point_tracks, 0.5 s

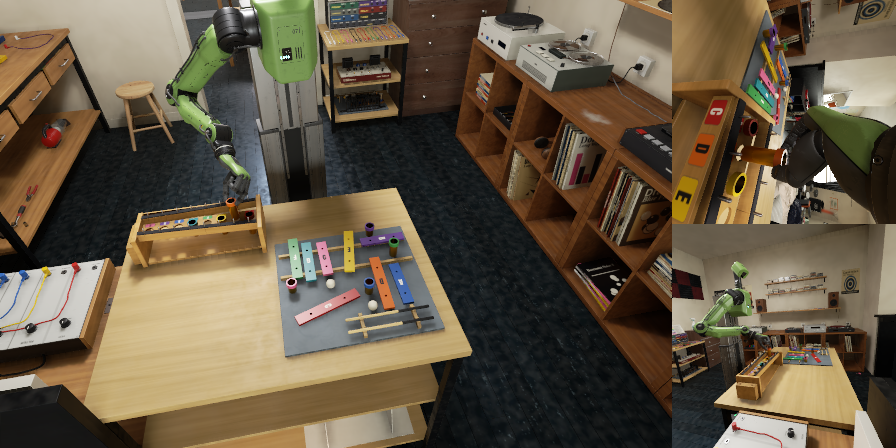R -329 -76 1288, -26 96 -6, 92 23 -31, 14, tips 16 27 124, 15 66 125, 6 45 63, -10 43 55. Base. Camera 981, -3 -74 -68
0: (241.4, 162.9, 1.295)
1: (226.5, 198.0, 1.294)
2: (235.6, 200.3, 1.283)
3: (0.016, 0.027, 0.124)
4: (0.015, 0.066, 0.125)
5: (0.006, 0.045, 0.063)
6: (-0.010, 0.043, 0.055)
base: (0.000, 0.000, 0.000)

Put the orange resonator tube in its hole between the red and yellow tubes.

0: (243.1, 166.1, 1.302)
1: (229.3, 201.2, 1.299)
2: (234.5, 202.6, 1.292)
3: (0.021, 0.068, 0.105)
4: (0.023, 0.026, 0.105)
5: (0.006, 0.046, 0.063)
